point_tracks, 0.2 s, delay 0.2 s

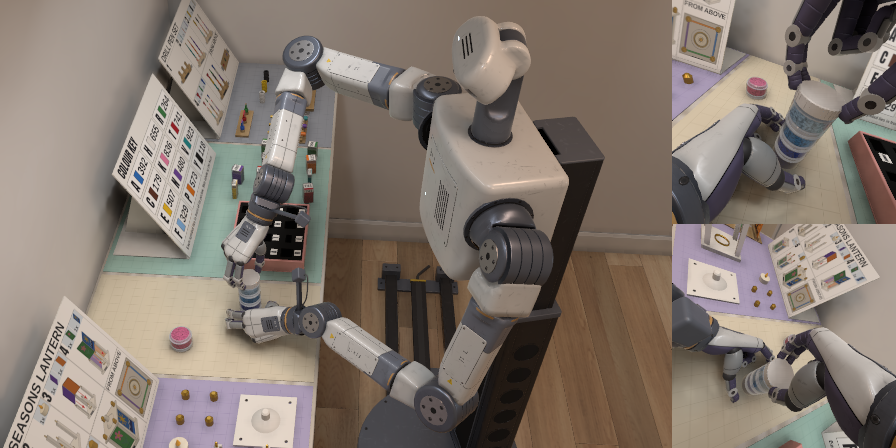R -194 117 1704, -3 72 69, -64 52 -57, 41, tips 14 17 124, 24 73 125, 6 74 125, -10 43 56, -22 42 51. L -196 199 1776, -33 -7 94, 92 -24 30, 81, tips 15 1 124, 24 -95 125, 6 -95 125, -10 -40 66, -21 -39 60. Base. Camera 2192, 3 -73 -69
0: (244.8, 237.2, 1.621)
1: (257.1, 268.0, 1.721)
2: (237.5, 283.4, 1.686)
3: (0.014, 0.017, 0.124)
4: (0.024, 0.073, 0.125)
5: (0.006, 0.074, 0.125)
6: (-0.010, 0.043, 0.056)
7: (-0.022, 0.042, 0.051)
10: (262.6, 319.2, 1.663)
11: (270.9, 303.2, 1.791)
12: (228.9, 315.2, 1.760)
13: (0.015, 0.001, 0.124)
14: (0.024, -0.095, 0.125)
15: (0.006, -0.095, 0.125)
16: (-0.010, -0.040, 0.066)
17: (-0.021, -0.039, 0.060)
base: (0.000, 0.000, 0.000)

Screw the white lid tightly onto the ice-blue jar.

0: (243.8, 238.4, 1.625)
1: (256.9, 277.0, 1.709)
2: (235.9, 276.7, 1.707)
3: (0.017, 0.053, 0.114)
4: (0.022, 0.056, 0.120)
5: (0.006, 0.058, 0.120)
6: (-0.010, 0.043, 0.055)
10: (261.8, 319.6, 1.663)
11: (270.3, 303.6, 1.791)
12: (228.2, 315.8, 1.761)
13: (0.015, 0.002, 0.124)
15: (0.006, -0.096, 0.125)
